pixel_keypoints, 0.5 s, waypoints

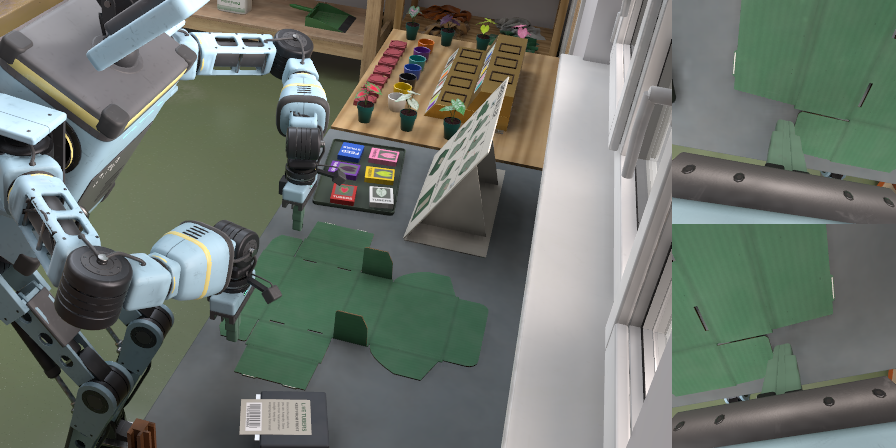R -195 207 1608, -7 83 56, -27 52 -81, 0. L -86 0 1930, -8 83 55, -27 52 -81, 0. Base. Camera 1108, 8 -83 -55

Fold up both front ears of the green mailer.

R396603508398672508394682508 L463444508459514508461507508 B500500500
